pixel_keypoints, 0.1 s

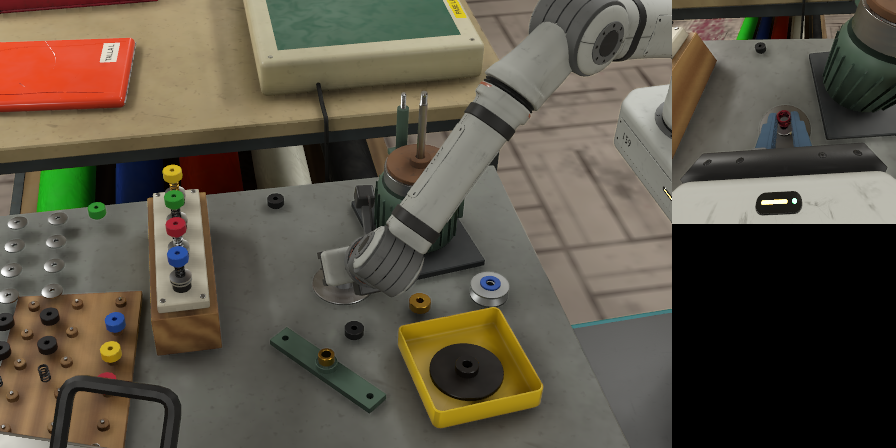R 14 54 1451, -23 3 97, 95 -19 23, 19. Base. Camera 1020, 0 -77 -64

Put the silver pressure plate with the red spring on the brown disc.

R527566501502559504515555500
